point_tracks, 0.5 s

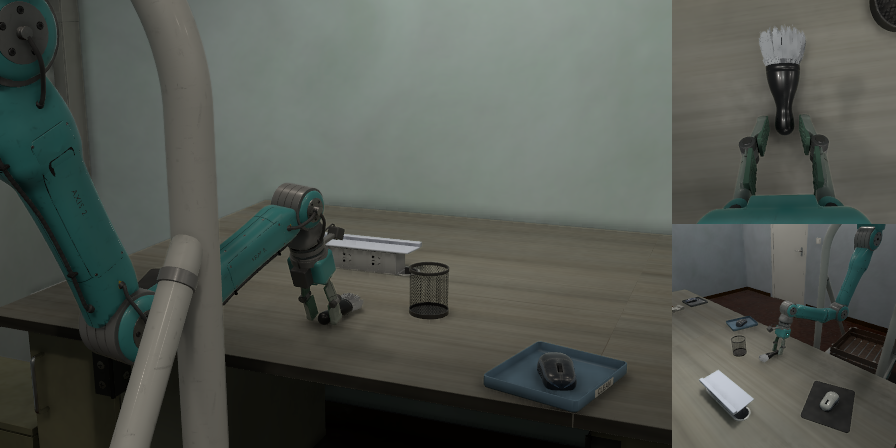R -24 165 1705, 19 84 51, 87 11 -49, 39. Camera 588, -2 -97 -24
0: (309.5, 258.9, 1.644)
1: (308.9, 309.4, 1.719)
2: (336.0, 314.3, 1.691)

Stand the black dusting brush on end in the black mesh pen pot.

0: (309.6, 258.8, 1.644)
1: (317.8, 310.9, 1.710)
2: (327.1, 312.5, 1.701)
